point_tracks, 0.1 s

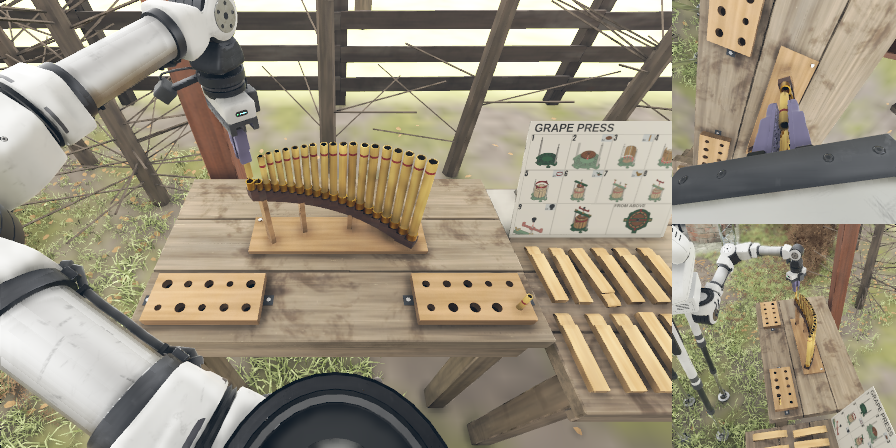R -172 -129 576, 0 66 75, -56 -62 54, 11. Base. Head 0 49. Camera 630, 0 -66 -75
0: (224.4, 88.7, 0.485)
1: (245.1, 157.0, 0.567)
2: (238.4, 148.6, 0.584)
base: (0.000, 0.000, 0.000)
head: (-0.002, 0.851)

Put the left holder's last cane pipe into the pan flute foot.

0: (230.0, 86.8, 0.490)
1: (248.6, 153.1, 0.575)
2: (244.2, 147.7, 0.586)
